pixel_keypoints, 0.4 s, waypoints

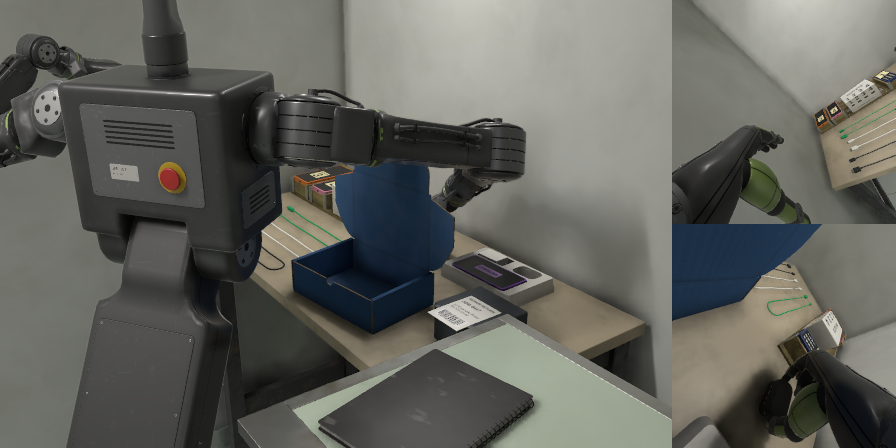R 220 43 1608, 17 84 52, -77 -22 60, 33, tips 15 12 125, 15 78 125, 7 43 68, -10 40 61, -21 40 55. L -473 -265 1602, 21 70 68, -66 61 -44, 96, tips 15 12 123, 21 -106 124, 4 -106 125, -13 -107 122, -28 -104 102. Base. Camera 1495, -3 -92 -38

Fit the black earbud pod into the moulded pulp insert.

R591457499604528502590523496t501522497i502479496m500500496r500501497l500500498 L265252500 B500500500
